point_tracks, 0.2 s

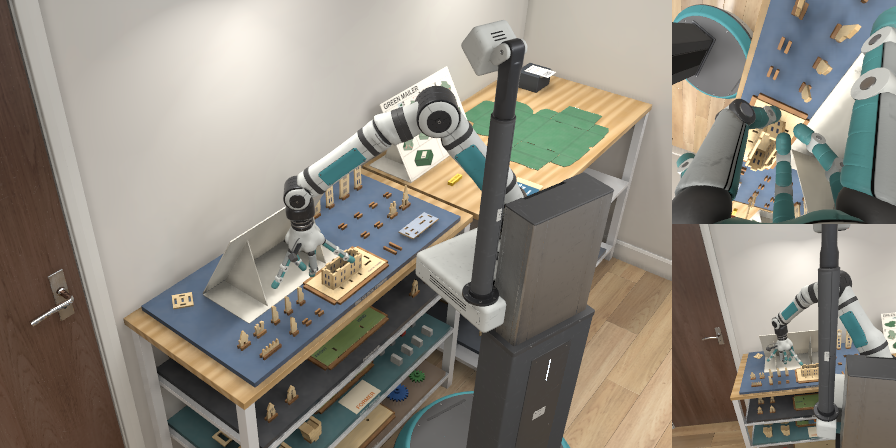R -73 121 2077, 10 80 60, -36 -53 77, 22, tips 0 -19 146, 109 -36 132, 11 16 147, -11 14 146, -112 -37 130. Base. Camera 1461, -1 -81 -58
0: (303.0, 232.8, 2.005)
1: (311.0, 271.8, 2.061)
2: (305.9, 263.0, 2.093)
3: (0.000, -0.019, 0.146)
4: (0.109, -0.036, 0.132)
5: (0.011, 0.016, 0.147)
6: (-0.011, 0.014, 0.146)
7: (-0.112, -0.037, 0.130)
base: (0.000, 0.000, 0.000)

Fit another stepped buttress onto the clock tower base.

0: (296.3, 244.0, 1.974)
1: (305.5, 282.5, 2.032)
2: (298.4, 274.3, 2.061)
4: (0.111, -0.037, 0.130)
6: (-0.010, 0.014, 0.146)
7: (-0.114, -0.037, 0.128)
